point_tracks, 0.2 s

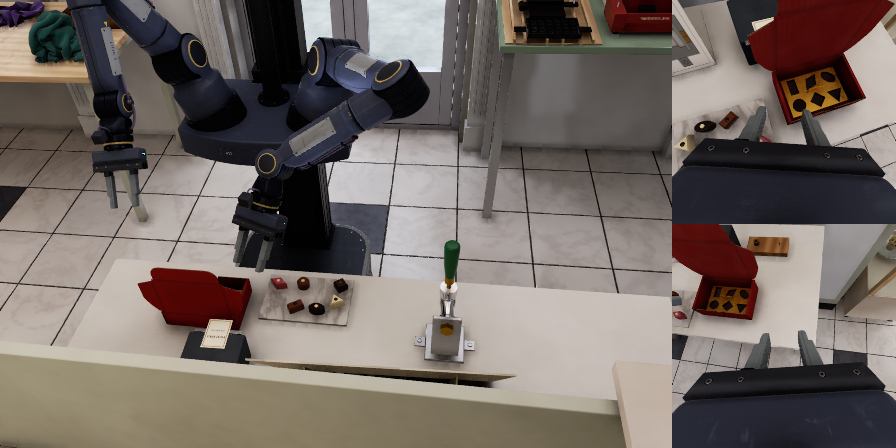R -487 -50 1394, 9 99 7, -100 9 2, 40. L -191 84 1333, -27 95 15, -85 -31 42, 51. Base. Camera 1835, -7 -72 -69
0: (117.8, 149.2, 1.385)
1: (136.5, 200.2, 1.393)
2: (111.0, 202.5, 1.394)
10: (261.9, 209.0, 1.316)
11: (235.5, 255.6, 1.348)
12: (261.1, 266.4, 1.318)
base: (0.000, 0.000, 0.000)

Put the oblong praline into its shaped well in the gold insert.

0: (118.0, 149.1, 1.386)
1: (136.7, 200.1, 1.393)
2: (111.2, 202.4, 1.394)
10: (293.7, 216.7, 1.293)
11: (263.3, 258.2, 1.339)
12: (283.2, 273.4, 1.303)
